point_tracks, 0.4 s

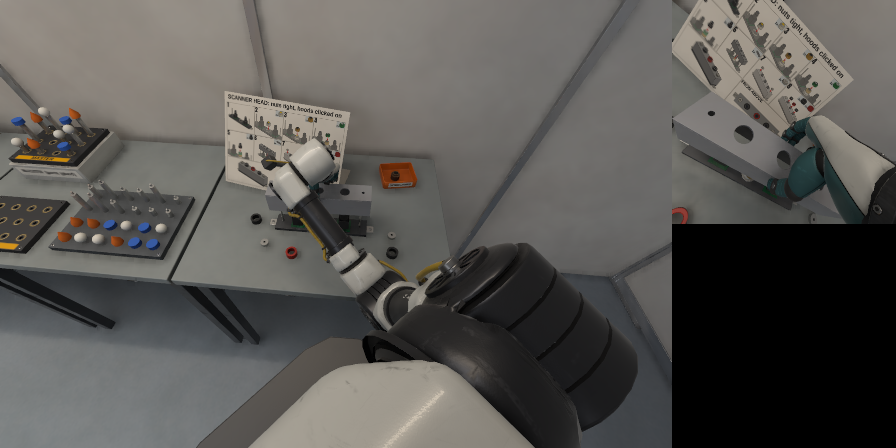R -47 -90 769, 0 60 80, 10 -79 60, 52, tips 14 12 125, 23 79 125, 6 79 125, -10 42 56, -22 42 51. Base. Head -41 53. Camera 1539, 0 -60 -80
0: (315.3, 156.2, 0.673)
1: (316.1, 200.3, 0.748)
2: (319.6, 181.5, 0.791)
3: (0.014, 0.012, 0.125)
4: (0.023, 0.079, 0.125)
5: (0.006, 0.079, 0.125)
6: (-0.010, 0.042, 0.056)
7: (-0.022, 0.042, 0.051)
base: (0.000, 0.000, 0.000)
head: (-0.719, 0.921)

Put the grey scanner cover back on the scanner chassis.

0: (316.4, 169.0, 0.707)
1: (317.4, 207.9, 0.786)
2: (320.1, 193.2, 0.820)
3: (0.016, 0.049, 0.116)
4: (0.022, 0.060, 0.122)
5: (0.005, 0.060, 0.120)
6: (-0.010, 0.043, 0.056)
7: (-0.021, 0.041, 0.051)
